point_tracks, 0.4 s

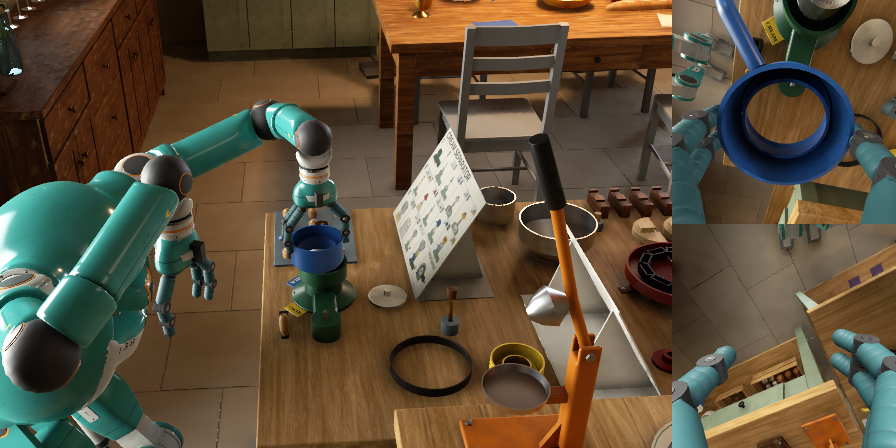R -240 135 1262, 2 85 52, 37 -49 79, 86, tips 0 -53 145, 12 51 147, -12 51 147. L -41 34 1654, 1 86 51, 97 -13 21, 103, tips 0 62 146, 12 -58 147, -12 -58 147. Base. Camera 1871, -2 -86 -51
0: (175.9, 244.6, 1.199)
1: (167.9, 327.2, 1.220)
2: (202.0, 288.9, 1.304)
3: (0.000, -0.053, 0.145)
4: (0.012, 0.051, 0.147)
5: (-0.012, 0.051, 0.147)
10: (314.0, 188.8, 1.593)
11: (343.5, 235.3, 1.667)
12: (286.6, 243.3, 1.641)
13: (0.000, 0.062, 0.146)
14: (0.012, -0.058, 0.147)
15: (-0.012, -0.058, 0.147)
base: (0.000, 0.000, 0.000)

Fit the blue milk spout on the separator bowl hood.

0: (175.8, 244.5, 1.200)
1: (167.7, 327.1, 1.220)
2: (202.0, 288.7, 1.304)
3: (0.000, -0.052, 0.145)
4: (0.012, 0.052, 0.147)
10: (318.2, 157.9, 1.679)
11: (342.3, 203.3, 1.754)
12: (295.6, 210.8, 1.726)
13: (0.000, 0.041, 0.147)
14: (0.012, -0.041, 0.148)
15: (-0.012, -0.042, 0.148)
